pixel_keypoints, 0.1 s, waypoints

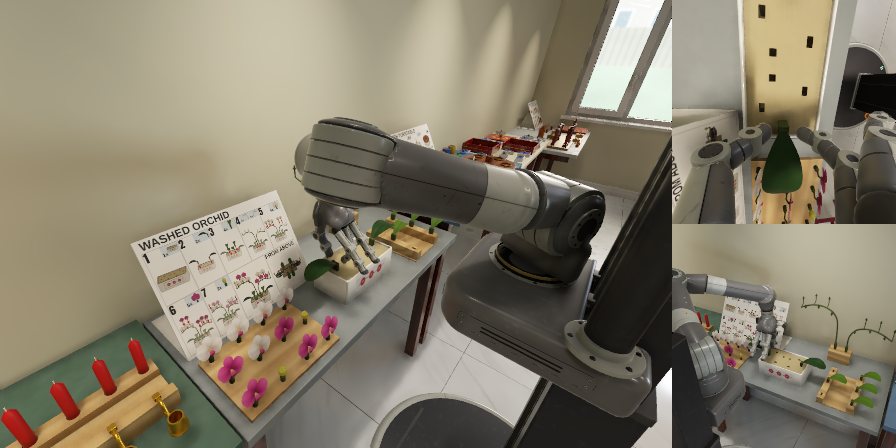R 1 85 922, 9 88 47, 77 24 -59, 33, tips 0 -29 176, 30 113 167, 0 27 178, -30 117 163. Base. Camera 642, 3 -88 -48

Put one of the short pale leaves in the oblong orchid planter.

R507460571501511564521509591t500500500i500512490m500500500r500506495 B500500499
